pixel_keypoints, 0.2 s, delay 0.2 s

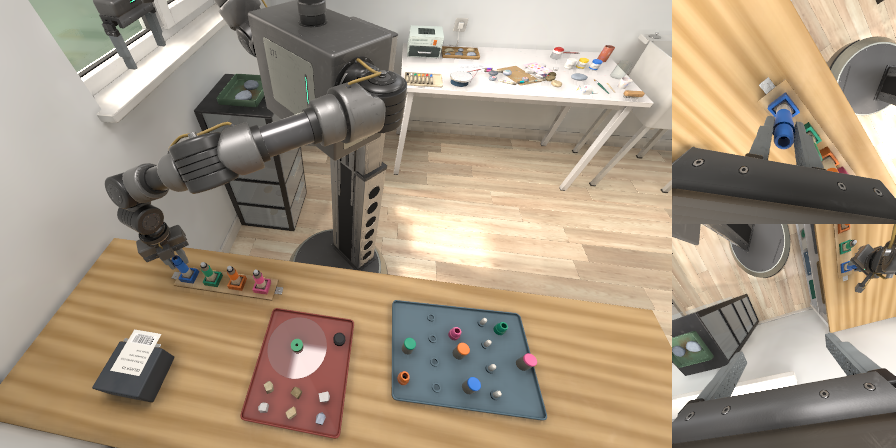R -462 -419 729, -4 58 82, -23 79 -57, 110. L -465 112 884, 2 63 78, 87 -40 30, 27. Base. Camera 1646, -2 -63 -78

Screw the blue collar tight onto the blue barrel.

R284154500 L323519499354549501331562496 B500500500
